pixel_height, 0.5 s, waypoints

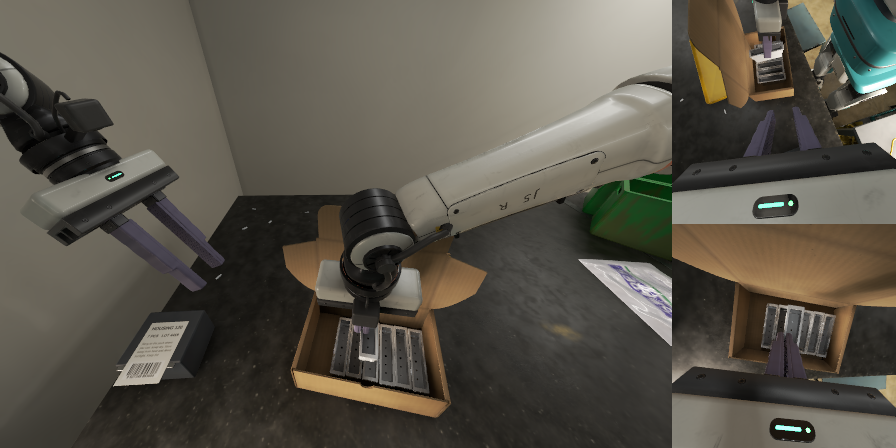R 47 385 215, 4 98 19, 99 -1 -15, 3. L -193 250 223, 49 87 -9, -18 0 -98, 34. Base. Head 0 37. Camera 531, 0 60 80, 100 0 0

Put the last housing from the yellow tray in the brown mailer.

R317315135508503500497 L203269281500500500500 B500500500 E500500
